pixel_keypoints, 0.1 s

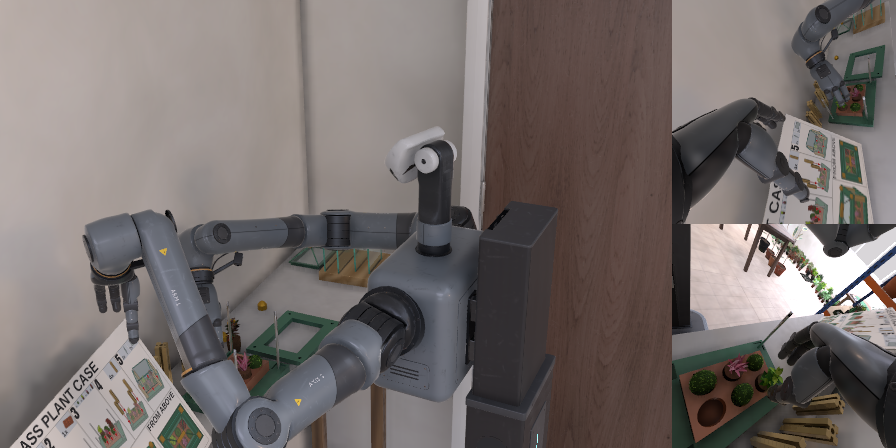R -256 260 1686, 2 92 39, 19 38 -90, 45, tips 17 15 124, 26 76 125, 6 77 125, -13 41 61. L -357 163 1385, 2 92 40, 37 36 -85, 96, tips 17 13 122, 29 -106 123, 6 -107 125, -18 -107 121. Camera 1015, -3 -92 -39

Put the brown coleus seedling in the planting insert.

R373575502380640504376665500t500500500i500501500m500501500r500499505 L284546500
